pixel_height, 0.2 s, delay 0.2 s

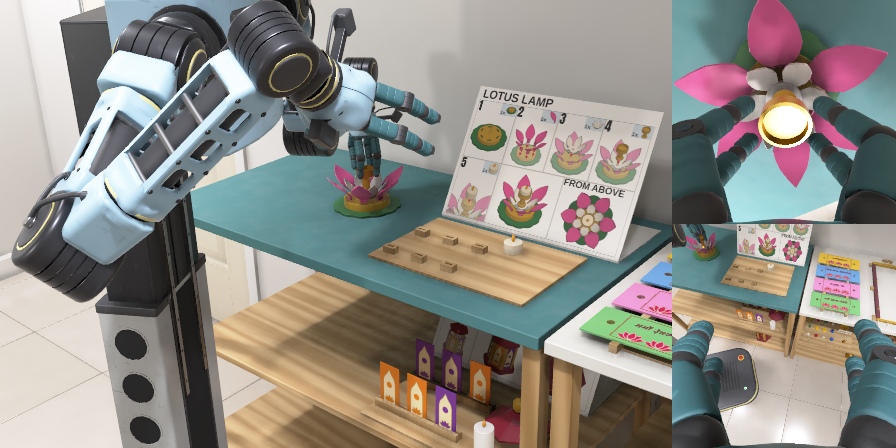R 28 280 946, 43 57 70, 87 -5 -49, 112, tips 19 -66 131, 19 66 131, -19 66 131, -19 -66 131. L 32 644 1876, 1 100 -1, 18 -1 -98, 46, tips 19 31 130, 19 -32 131, -19 -31 131, -19 31 131. Base. Camera 739, -2 38 92, 100 6 0

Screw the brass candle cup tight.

R373128459500500500500i500500500m500500500 L365167094501376501495t500498500i500505499m500504500r500495499 B500500500
